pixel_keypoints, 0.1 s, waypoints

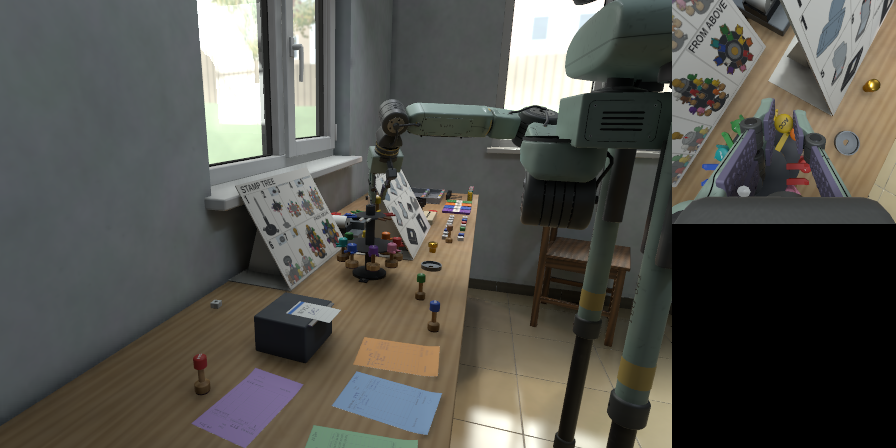R 120 -87 1189, -8 71 70, 99 -4 16, 19. Base. Camera 436, 0 -97 -25

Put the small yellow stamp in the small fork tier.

R545410487535461489542460487 B500500500
